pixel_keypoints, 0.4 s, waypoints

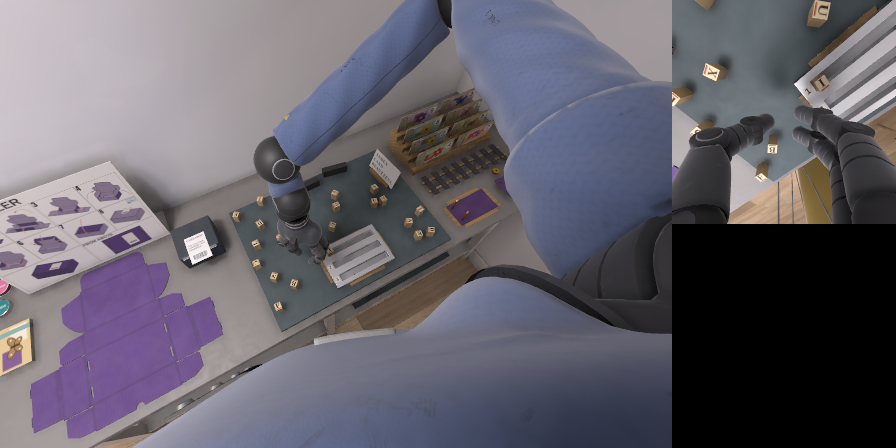R -86 82 877, 3 51 86, 96 21 -16, 24, tips 0 -24 176, 15 22 178, -15 22 178. Head -19 60. Camera 904, 0 -49 -87

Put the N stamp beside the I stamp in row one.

R450520488450554481464545498t500500500i500500500m500500500 E500499
